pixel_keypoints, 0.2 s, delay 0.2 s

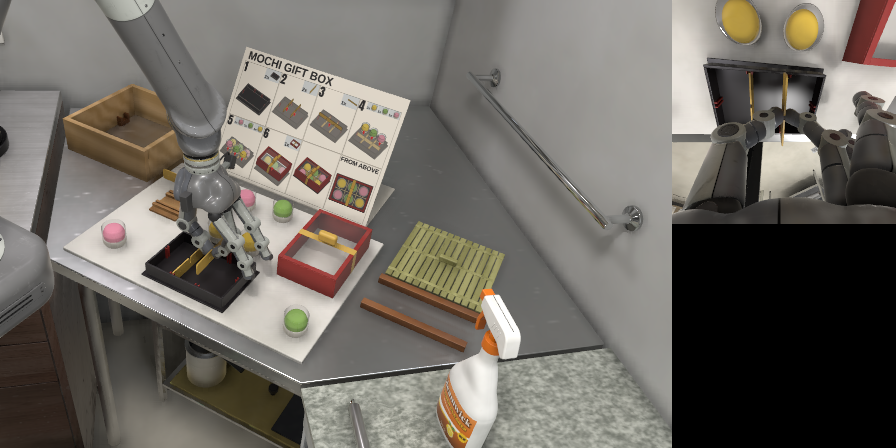R -232 43 1131, -3 81 59, 92 25 -30, 0, tips 0 -11 175, 30 98 176, 0 9 177, -30 94 176. Camera 845, 12 -78 -62

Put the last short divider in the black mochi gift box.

R372461498373538498382543497t500508497i500500500m500487494r500500500
